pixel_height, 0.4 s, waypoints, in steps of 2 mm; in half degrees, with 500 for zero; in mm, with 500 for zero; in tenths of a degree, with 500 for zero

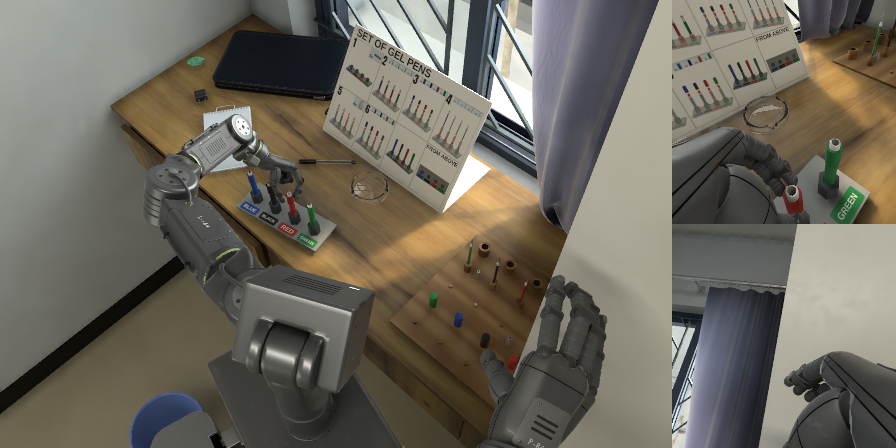R 124 525 249, 10 42 90, 58 -76 30, 81, tips 13 -10 103, 18 89 104, 3 90 105, -11 90 102, -24 88 86. L -206 1177 908, 8 86 -51, -85 -21 -49, 23, tips 13 -22 105, 20 -57 106, 5 -57 105, -9 -34 55, -18 -33 50. Base. Camera 2165, -7 82 57, 100 8 0

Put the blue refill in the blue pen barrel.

R524324820499500500500 L287191502500500500501t500500500i500500500m500500500r500501501l500500500 B500500500
